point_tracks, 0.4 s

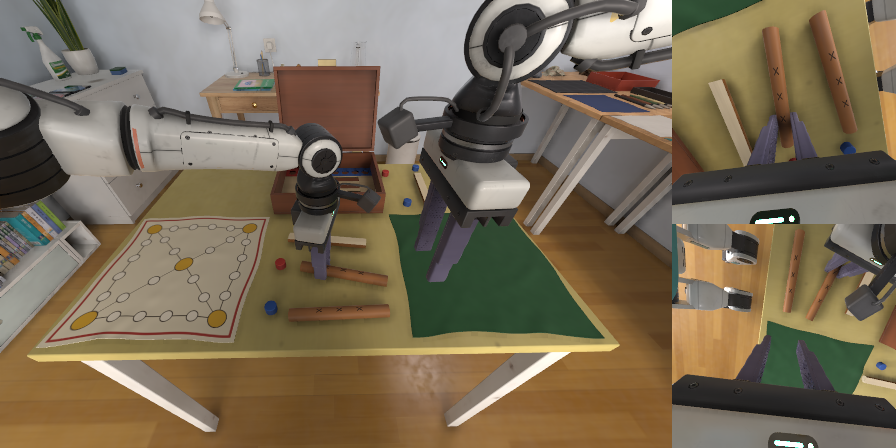R 135 48 363, 0 74 67, -6 -67 74, 45. L -28 90 525, 0 75 67, -21 65 -73, 22. Base. Head 0 42. Camera 430, 0 -74 -67
0: (455.7, 186.2, 0.283)
1: (437.5, 275.2, 0.339)
2: (422.1, 240.2, 0.387)
10: (318.9, 223.5, 0.446)
11: (318.9, 274.7, 0.510)
12: (323.9, 258.8, 0.541)
base: (0.000, 0.000, 0.000)
head: (-0.001, 0.731)

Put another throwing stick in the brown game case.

0: (451.1, 189.2, 0.285)
1: (433.4, 276.1, 0.342)
2: (419.2, 242.7, 0.389)
10: (318.8, 221.0, 0.442)
11: (320.1, 268.5, 0.514)
12: (322.6, 261.0, 0.529)
